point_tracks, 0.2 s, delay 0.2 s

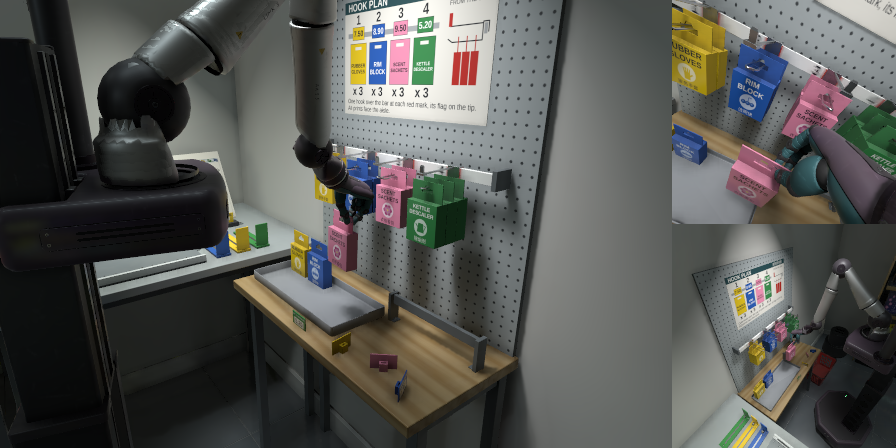R 32 -13 1053, -4 84 54, 83 -27 49, 0, tips 15 41 124, 24 54 125, 5 53 125, -10 42 57, -22 42 51. Base. Camera 606, 0 -95 -31
0: (351.6, 172.2, 0.988)
1: (345.1, 218.6, 1.048)
2: (351.8, 216.4, 1.058)
3: (0.015, 0.041, 0.124)
4: (0.024, 0.054, 0.125)
5: (0.005, 0.053, 0.125)
6: (-0.010, 0.042, 0.057)
7: (-0.022, 0.042, 0.051)
base: (0.000, 0.000, 0.000)

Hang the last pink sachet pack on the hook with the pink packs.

0: (371.2, 134.6, 0.921)
1: (362.3, 186.0, 0.982)
2: (369.3, 183.9, 0.992)
3: (0.017, 0.060, 0.117)
4: (0.022, 0.045, 0.121)
5: (0.005, 0.043, 0.120)
6: (-0.011, 0.043, 0.056)
